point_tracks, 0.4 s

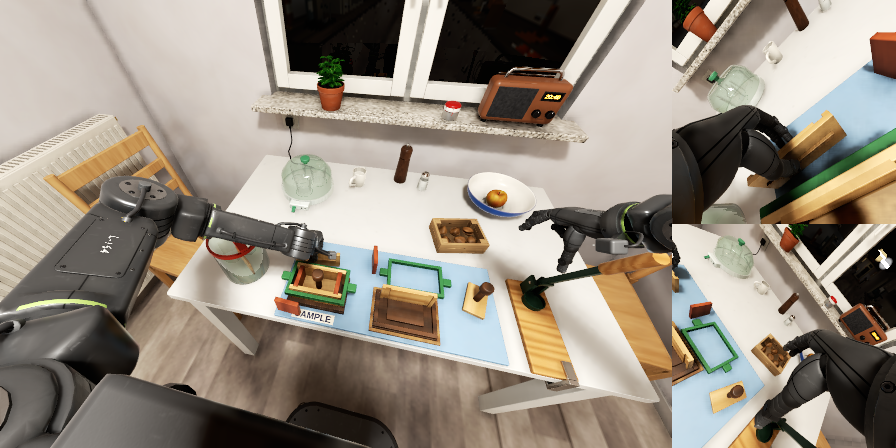R 400 42 467, 0 66 75, -13 -74 66, 81, tips 13 -11 103, 20 89 104, 5 90 105, -8 34 55, -18 33 50. L -59 89 751, 0 66 75, -14 74 -66, 24, tips 12 -21 105, 20 -58 106, 5 -58 106, -8 -34 56, -18 -33 50. Base. Camera 691, 0 -66 -75
0: (591.1, 198.6, 0.377)
1: (561.6, 267.0, 0.434)
2: (525.3, 225.1, 0.500)
3: (0.013, -0.011, 0.103)
4: (0.020, 0.089, 0.104)
5: (0.005, 0.090, 0.105)
6: (-0.008, 0.034, 0.055)
7: (-0.018, 0.033, 0.050)
10: (313.4, 226.5, 0.661)
11: (314.6, 257.7, 0.737)
12: (317.4, 246.0, 0.766)
13: (0.012, -0.021, 0.105)
14: (0.020, -0.058, 0.106)
15: (0.005, -0.058, 0.106)
16: (-0.008, -0.034, 0.056)
17: (-0.018, -0.033, 0.050)
base: (0.000, 0.000, 0.000)

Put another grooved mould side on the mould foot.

0: (591.1, 198.7, 0.377)
1: (561.7, 267.0, 0.434)
2: (525.3, 225.1, 0.500)
3: (0.013, -0.010, 0.103)
6: (-0.008, 0.034, 0.056)
10: (313.4, 226.6, 0.661)
11: (315.3, 255.3, 0.742)
12: (316.9, 248.4, 0.760)
13: (0.013, -0.031, 0.105)
14: (0.018, -0.051, 0.106)
15: (0.003, -0.049, 0.106)
17: (-0.018, -0.032, 0.051)
